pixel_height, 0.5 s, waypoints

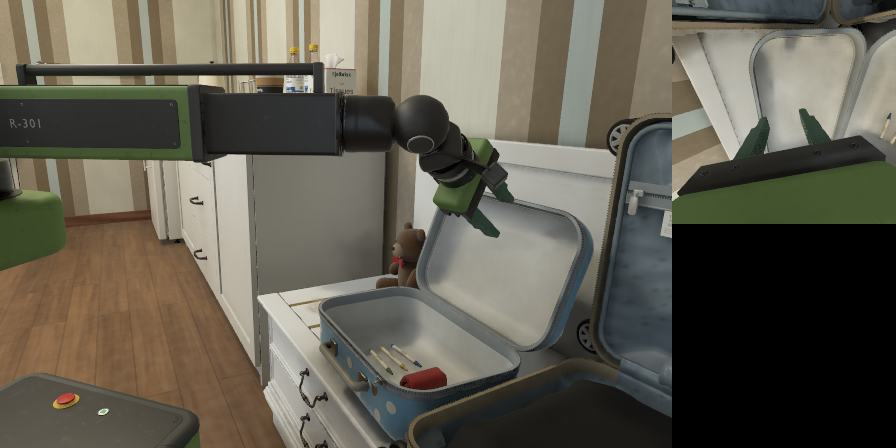R 265 171 744, 62 58 53, -43 82 -38, 52. Camera 484, 0 25 97, 100 0 0

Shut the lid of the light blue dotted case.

R532207318515511509500
